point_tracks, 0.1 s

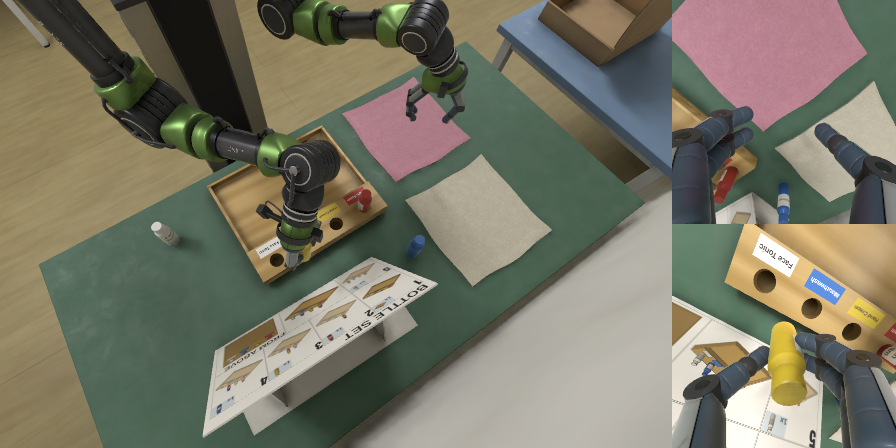R -69 51 743, -1 37 93, 38 -86 35, 22, tips 0 -20 144, 12 19 146, -12 19 147. L 226 -261 847, -1 39 92, 98 19 -7, 60, tips 0 39 146, 12 -38 146, -12 -38 146. Base. Camera 844, 1 -39 -92
0: (297.2, 226.3, 0.631)
1: (298.1, 256.0, 0.735)
2: (306.3, 238.3, 0.750)
3: (0.000, -0.020, 0.144)
4: (0.012, 0.019, 0.146)
5: (-0.012, 0.019, 0.147)
10: (443.9, 75.4, 0.737)
11: (445.8, 116.9, 0.845)
12: (412.5, 111.1, 0.850)
13: (0.000, 0.039, 0.146)
14: (0.012, -0.038, 0.146)
15: (-0.012, -0.038, 0.146)
base: (0.000, 0.000, 0.000)

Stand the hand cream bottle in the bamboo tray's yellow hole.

0: (321.0, 197.1, 0.652)
1: (321.4, 227.1, 0.758)
2: (324.1, 215.6, 0.768)
3: (0.000, 0.001, 0.136)
4: (0.012, 0.002, 0.139)
5: (-0.012, 0.000, 0.140)
10: (444.0, 75.3, 0.737)
11: (446.0, 116.8, 0.844)
12: (412.6, 111.0, 0.850)
13: (0.000, 0.039, 0.145)
14: (0.012, -0.039, 0.146)
15: (-0.012, -0.039, 0.146)
